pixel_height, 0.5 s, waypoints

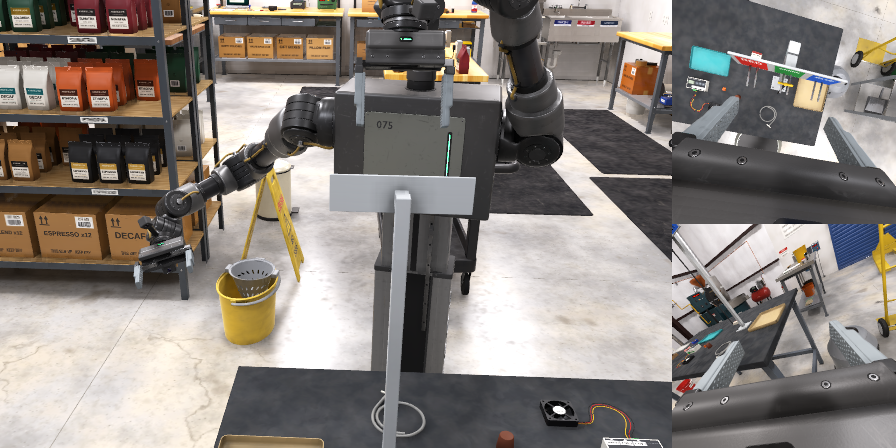R -391 692 1272, 24 7 -97, -95 24 -22, 110. L 98 218 879, -2 93 -38, -100 0 4, 110. Base. Camera 840, 0 40 92, 100 -1 0

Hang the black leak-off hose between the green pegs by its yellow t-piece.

done
